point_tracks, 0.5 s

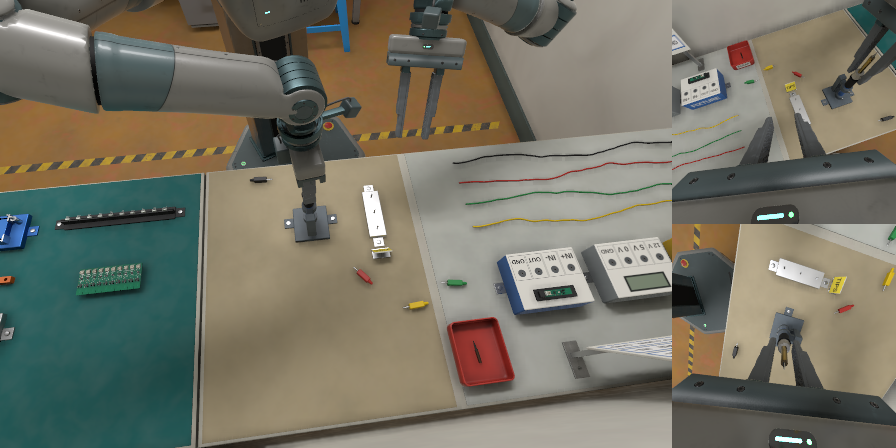R -57 -68 728, -2 43 90, 26 87 -41, 30. L 150 -183 718, -5 87 50, -100 -7 2, 40. Base. Camera 777, 1 -43 -90
0: (302.4, 152.3, 0.619)
1: (303.5, 178.4, 0.738)
2: (309.2, 199.3, 0.717)
10: (421.8, 64.2, 0.659)
11: (396.1, 129.2, 0.719)
12: (426.5, 131.3, 0.718)
base: (0.000, 0.000, 0.000)

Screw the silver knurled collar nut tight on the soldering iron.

0: (302.8, 152.9, 0.618)
1: (294.0, 187.2, 0.728)
2: (318.8, 190.6, 0.726)
10: (421.8, 64.2, 0.659)
11: (396.1, 129.2, 0.719)
12: (426.4, 131.2, 0.718)
